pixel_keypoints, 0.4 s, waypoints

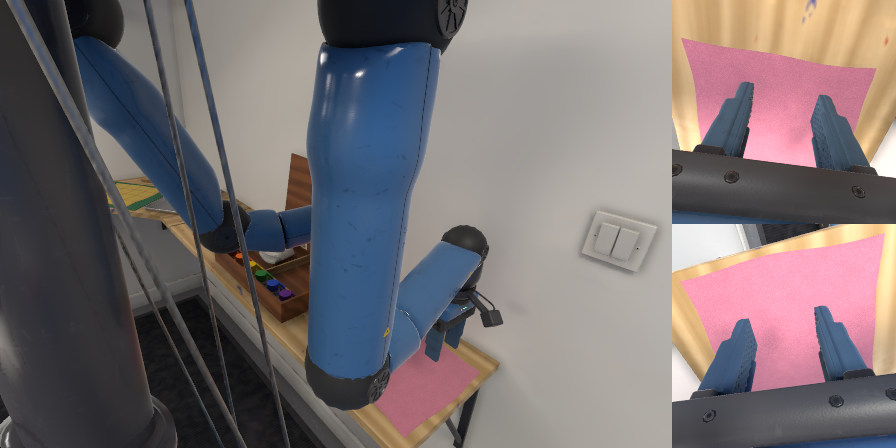R 212 243 717, -5 91 40, -79 21 -57, 51. L 77 168 869, -5 91 41, 80 -21 57, 51. Base. Camera 627, 5 -91 -40

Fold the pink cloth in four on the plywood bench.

R615605500 L535537500 B495478506
